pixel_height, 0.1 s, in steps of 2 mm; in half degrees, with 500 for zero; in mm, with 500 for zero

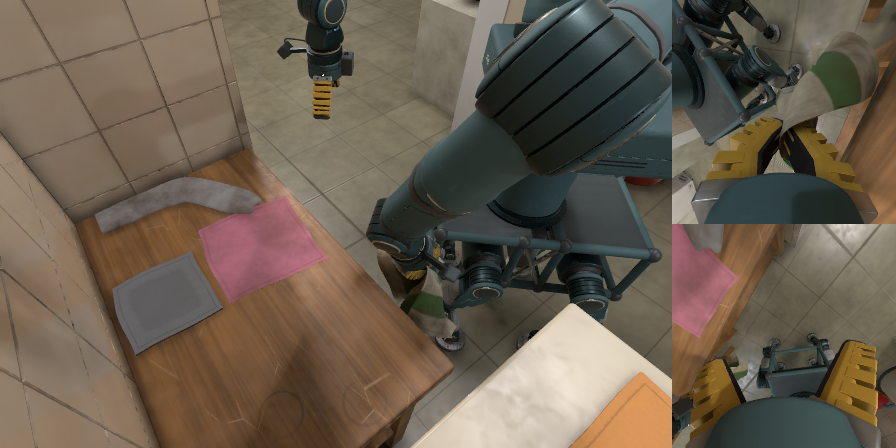R -33 474 758, 0 100 0, 16 0 99, 87. L 145 631 440, 37 89 26, -73 45 -51, 1. Camera 1231, -2 76 65, 100 3 0

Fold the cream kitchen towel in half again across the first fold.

L419268291501500497501
